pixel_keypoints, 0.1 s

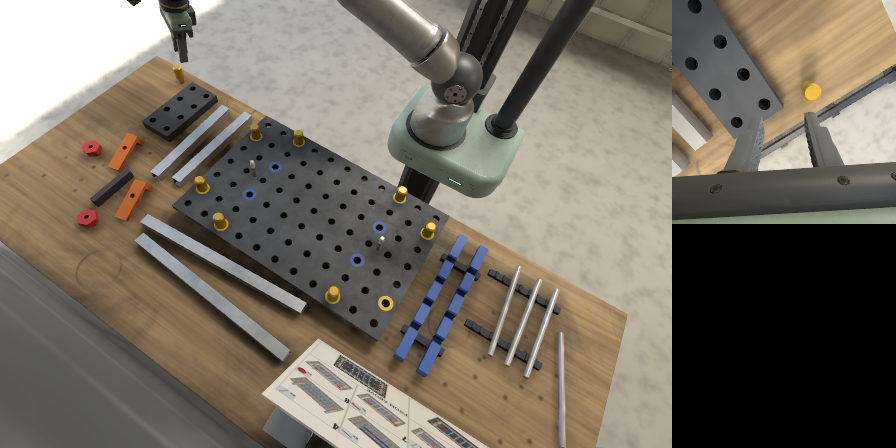R -411 -455 1008, -20 53 82, -48 -79 39, 38. Base. Camera 807, 7 -49 -87

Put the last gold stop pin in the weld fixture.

R335172527344249523338230523 B500500500
